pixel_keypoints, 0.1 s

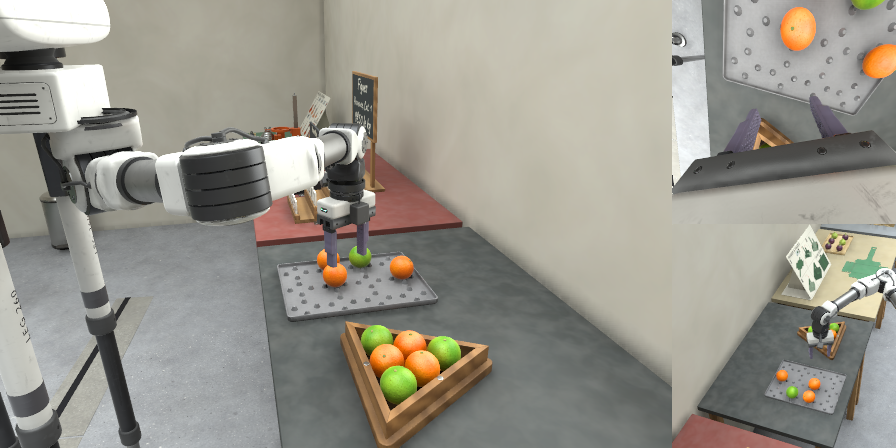R 22 60 932, 2 93 36, 75 -25 61, 69. Base. Camera 1325, -2 -93 -37

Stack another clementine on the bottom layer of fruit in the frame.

R503448552487541552519522549
